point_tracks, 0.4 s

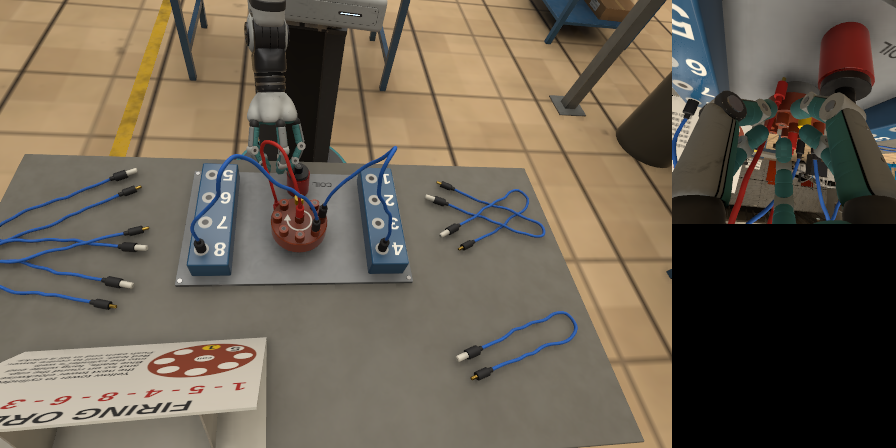R -128 -127 794, 1 93 36, 89 15 -43, 33, tips 0 -25 147, 23 -7 147, 14 20 146, -14 19 147, -23 -8 146. Base. Camera 1537, 12 -53 -84
0: (271.1, 105.7, 0.751)
1: (265.4, 163.1, 0.805)
2: (285.5, 165.2, 0.783)
3: (0.000, -0.025, 0.147)
4: (0.023, -0.007, 0.147)
5: (0.014, 0.020, 0.146)
6: (-0.014, 0.019, 0.147)
7: (-0.023, -0.008, 0.146)
base: (0.000, 0.000, 0.000)

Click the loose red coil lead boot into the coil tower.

0: (272.1, 110.4, 0.758)
1: (266.8, 167.6, 0.810)
2: (287.7, 168.8, 0.790)
3: (0.000, -0.024, 0.146)
4: (0.023, -0.007, 0.146)
6: (-0.014, 0.020, 0.147)
7: (-0.024, -0.008, 0.146)
